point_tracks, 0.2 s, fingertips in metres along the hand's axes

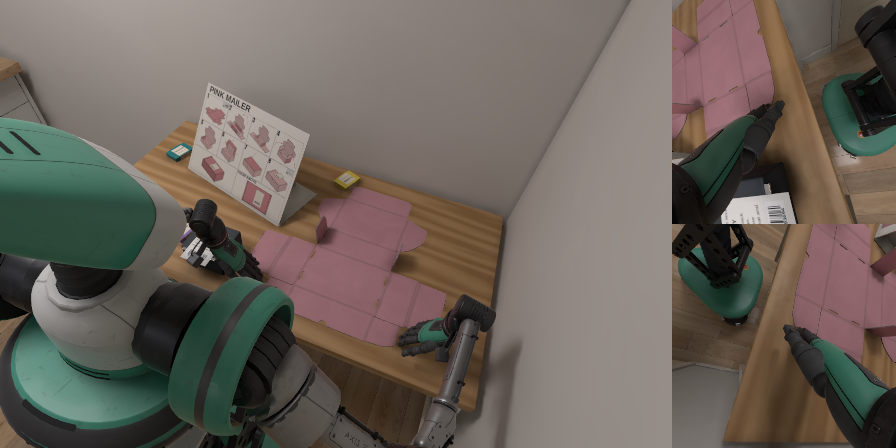R 240 325 941, 28 82 49, -71 -17 68, 30, tips 56 103 74, 27 143 97, 4 153 102, -17 145 97, -40 124 84. L -306 140 1064, -49 55 68, -87 -38 -32, 29, tips 55 -104 75, 27 -143 97, 4 -154 102, -17 -145 97, -40 -124 84. Base. Camera 937, 6 -67 -74
0: (428.7, 325.7, 0.882)
1: (446.6, 365.7, 0.925)
2: (427.9, 357.2, 0.958)
3 thumb: (0.056, 0.103, 0.074)
4 index: (0.027, 0.143, 0.097)
5 middle: (0.004, 0.153, 0.102)
6 ring: (-0.017, 0.145, 0.097)
7 little: (-0.040, 0.124, 0.084)
10: (234.2, 253.0, 0.983)
11: (210.8, 272.5, 1.056)
12: (228.7, 278.7, 1.072)
13 thumb: (0.055, -0.104, 0.075)
14 index: (0.027, -0.143, 0.097)
15 middle: (0.004, -0.154, 0.102)
16 ring: (-0.017, -0.145, 0.097)
17 little: (-0.040, -0.124, 0.084)
base: (0.000, 0.000, 0.000)

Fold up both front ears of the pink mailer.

0: (423.8, 324.1, 0.887)
1: (442.8, 364.5, 0.927)
2: (424.6, 356.6, 0.960)
3 thumb: (0.056, 0.104, 0.074)
4 index: (0.027, 0.143, 0.098)
5 middle: (0.004, 0.152, 0.104)
6 ring: (-0.017, 0.144, 0.098)
7 little: (-0.040, 0.125, 0.084)
10: (239.1, 254.9, 0.984)
11: (214.1, 273.8, 1.055)
12: (231.7, 280.3, 1.072)
13 thumb: (0.055, -0.104, 0.074)
14 index: (0.027, -0.144, 0.097)
15 middle: (0.004, -0.153, 0.103)
16 ring: (-0.017, -0.145, 0.098)
17 little: (-0.040, -0.125, 0.084)
